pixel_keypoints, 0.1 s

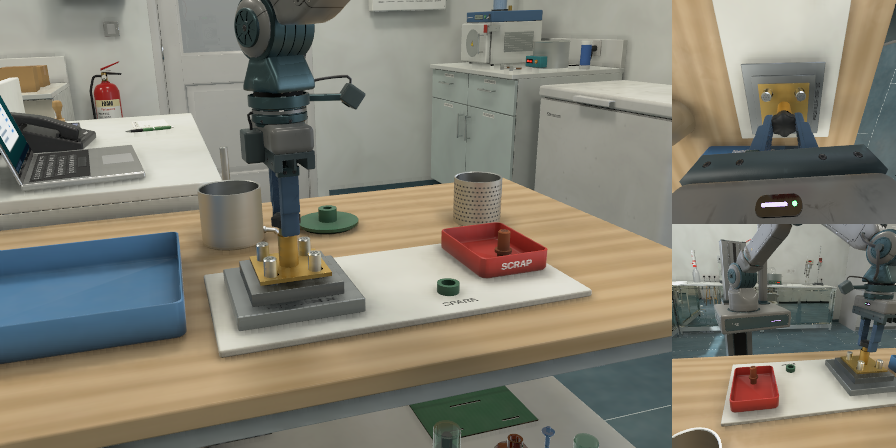R -61 -4 737, 3 95 31, 34 28 -90, 30. Base. Camera 333, -3 -95 -31

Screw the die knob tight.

R444346500452491483448498518
